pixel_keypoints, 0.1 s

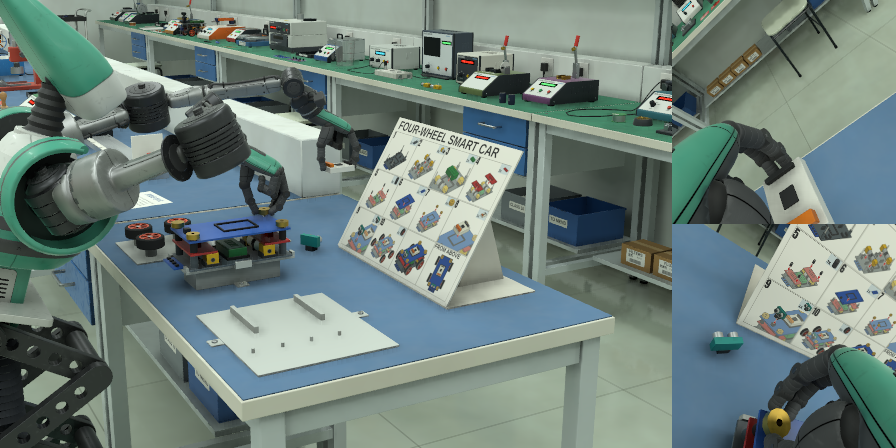R -142 -32 1858, 0 96 27, 98 -5 19, 16, tips 14 31 124, 24 63 125, 7 62 125, -11 43 56, -22 42 51. L 4 -141 2215, 1 96 27, -89 13 -44, 59, tips 15 -10 124, 24 -84 126, 7 -84 125, -10 -42 56, -22 -42 51. Base. Camera 583, -1 -96 -27

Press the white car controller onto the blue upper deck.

R425385501422474504432476497t504515495i498491497m499495497r500500500l501500500 L500333500489410502512406499t501482498i500509499m500510499r500500500l501501500 B500500500
